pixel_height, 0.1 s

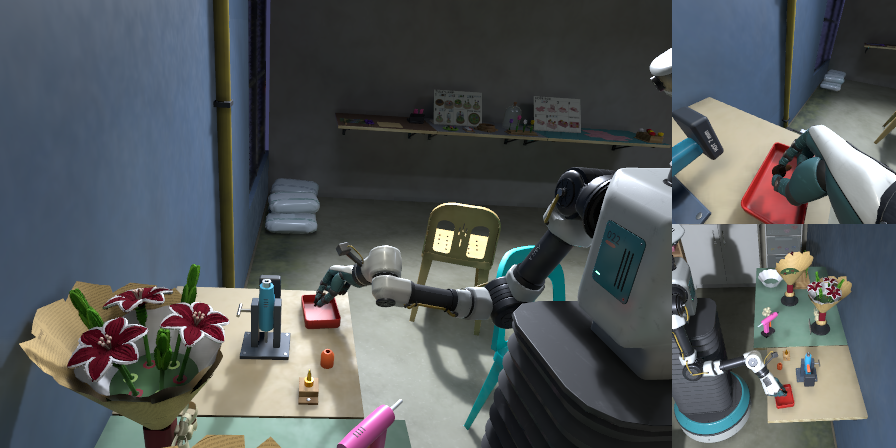R 4 646 1006, -54 83 -14, -25 0 97, 5, tips 16 34 124, 15 62 125, 7 45 63, -10 43 56, -22 42 50. Base. Camera 697, 3 39 92, 100 -7 0

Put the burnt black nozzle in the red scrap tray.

R317305031500500500495t500512496i502488496m500500500r500500500l500500500 B500500500
